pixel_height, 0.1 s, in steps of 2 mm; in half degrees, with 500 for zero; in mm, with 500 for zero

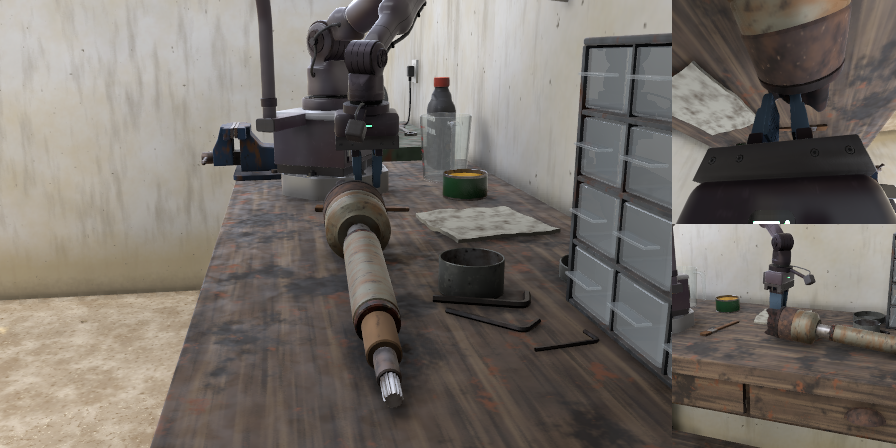R 44 188 1016, 1 100 8, -100 1 1, 17. Camera 1169, -1 25 97, 100 2 0

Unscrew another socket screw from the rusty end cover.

R366177491500499510483
